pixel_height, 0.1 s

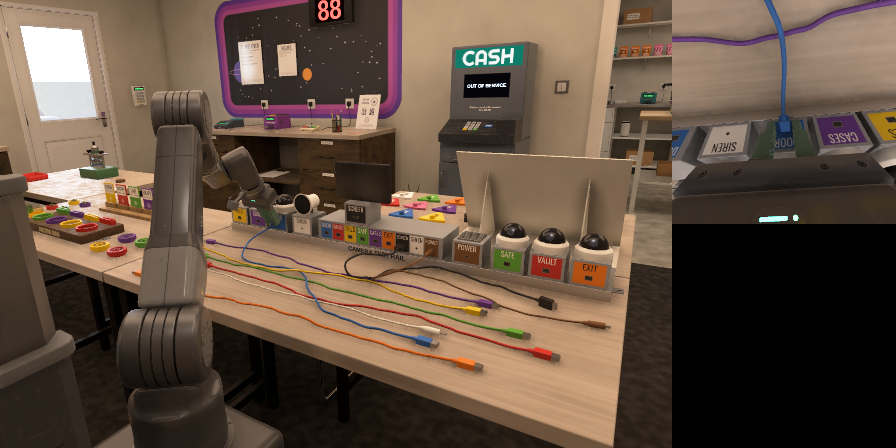R -209 386 1326, 27 87 42, -83 -1 55, 23. Base. Camera 453, -1 29 96, 100 3 0

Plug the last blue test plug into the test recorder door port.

R269214093500503500500 B500500500
